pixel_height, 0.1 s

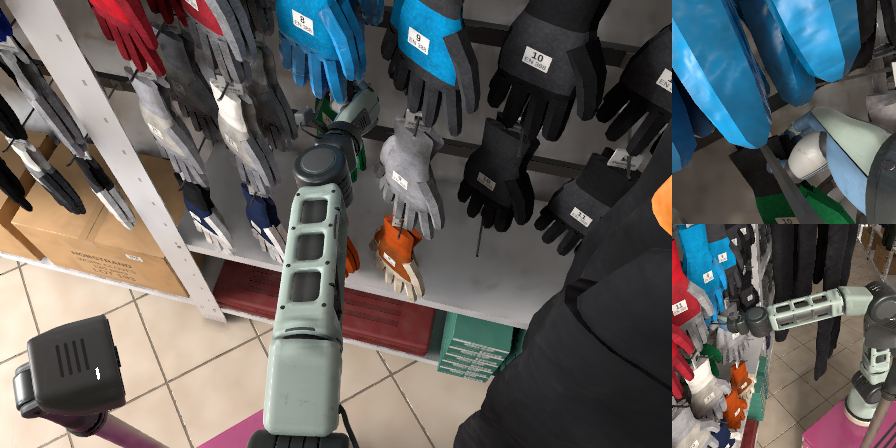R -1 746 680, -31 35 88, 90 -20 40, 12, tips 13 23 104, 18 47 105, 3 46 105, -10 46 102, -23 49 91. Camera 1346, -2 87 49, 100 2 0

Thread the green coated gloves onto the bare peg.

R344086600500500500489t501522492i499489496m500495498r500499499l500500500
